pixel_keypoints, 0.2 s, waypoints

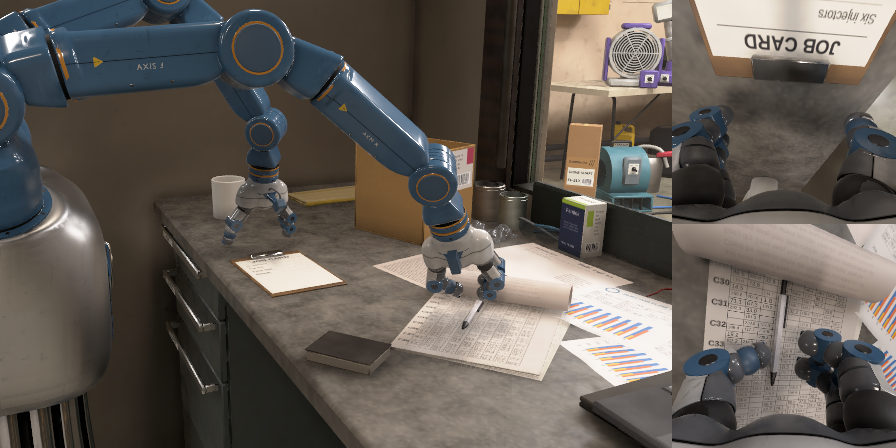R 212 100 1156, 34 78 52, 92 -16 -36, 22, tips 0 -23 108, 15 21 110, -15 21 110. L -156 11 1493, -11 89 44, -83 17 -54, 110, tips 0 70 116, 15 -56 117, -15 -69 117. Camera 464, 1 -96 -27

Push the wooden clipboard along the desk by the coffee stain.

R612504500618595501647590499t500500500i500500500m500500500 L427427500398514503447500497t500488500i500500500m500512500
